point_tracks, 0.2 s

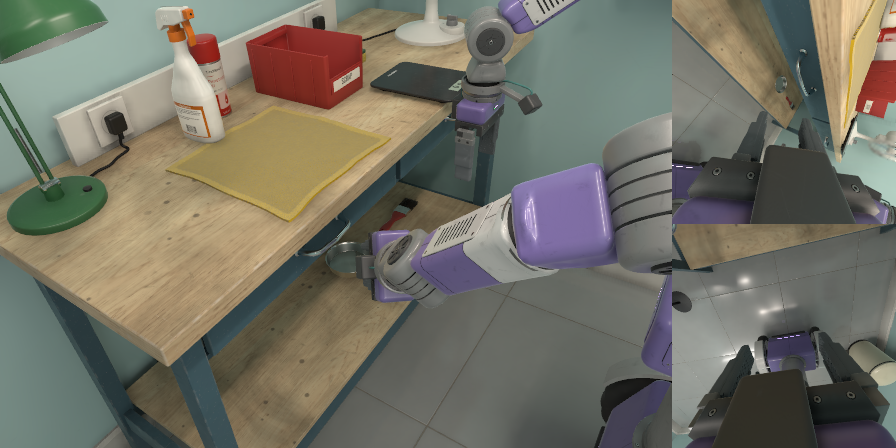R 252 -116 950, 7 79 60, 58 -53 62, 94. L 57 63 822, -19 5 98, -5 -100 4, 46. Camera 672, -8 -79 -60
0: (480.8, 96.0, 0.878)
1: (461.1, 173.3, 0.915)
2: (487.3, 144.7, 0.986)
10: (395.1, 265.1, 0.705)
11: (370.4, 242.0, 0.824)
12: (372.8, 284.4, 0.821)

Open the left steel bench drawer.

0: (480.8, 96.0, 0.878)
1: (461.1, 173.4, 0.915)
2: (487.2, 144.7, 0.986)
10: (395.4, 271.1, 0.733)
11: (365.2, 241.2, 0.846)
12: (369.6, 281.7, 0.851)
